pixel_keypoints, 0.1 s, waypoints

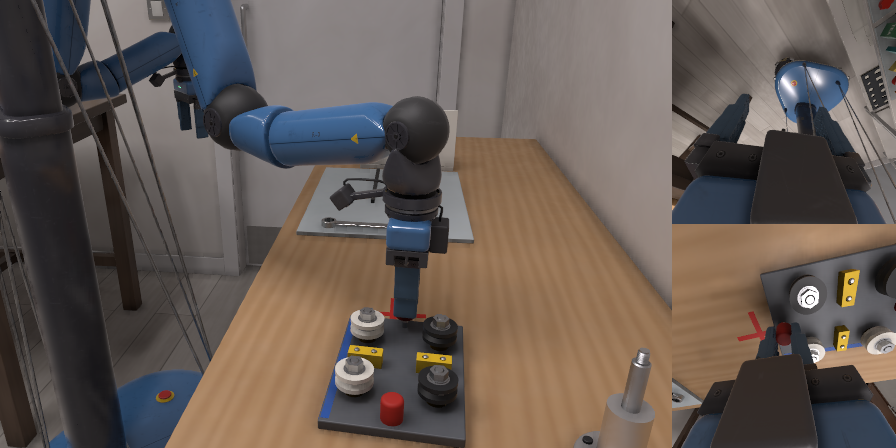R 90 100 742, 0 92 38, -19 38 -91, 22. L -360 -240 1461, 0 92 38, 58 31 -75, 94. Base. Camera 427, 0 -92 -38

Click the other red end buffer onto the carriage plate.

R572490502569612489568624516 L353285500 B500500500
